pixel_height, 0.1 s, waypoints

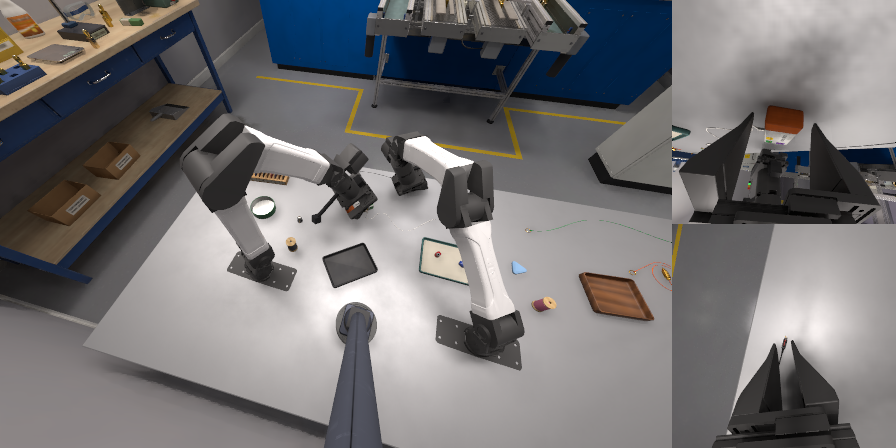R 323 616 551, 48 87 13, 18 4 -98, 19. L 53 613 444, 49 84 24, -43 -1 90, 75. Camera 631, 0 85 53, 100 0 0

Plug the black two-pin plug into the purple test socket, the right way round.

R424184016500500500481 L351208018499500501465
